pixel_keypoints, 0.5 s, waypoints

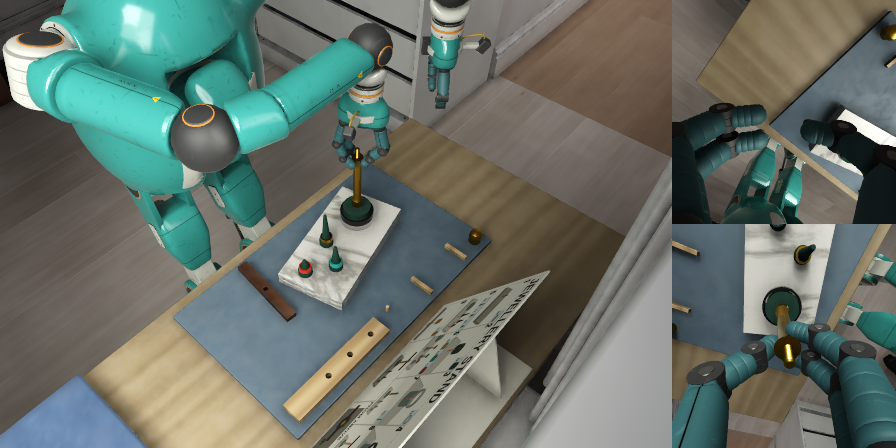R 43 -120 1097, -4 66 75, -95 -26 18, 1, tips 0 -11 144, 12 10 147, -12 4 145. L 204 -254 1183, 3 64 77, -5 77 -64, 26, tips 0 22 129, 12 -21 130, -12 -21 131. Base. Camera 980, -2 -63 -77

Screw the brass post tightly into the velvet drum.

R521328495521408496520400501t500528483i500469481m500487494 L607231500601319502600300498t500500500i500500501m500500500 B500500500
